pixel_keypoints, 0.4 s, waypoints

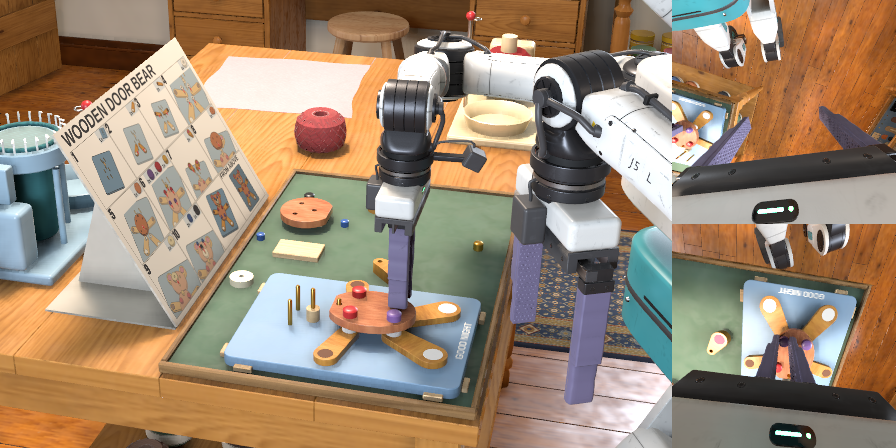R 83 90 1440, -1 89 45, -24 44 -87, 18. L 203 117 1054, -1 89 45, 21 44 -87, 128. Camera 1601, 1 -89 -45

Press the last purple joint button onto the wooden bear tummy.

R566476499566585504559614495 L724516500
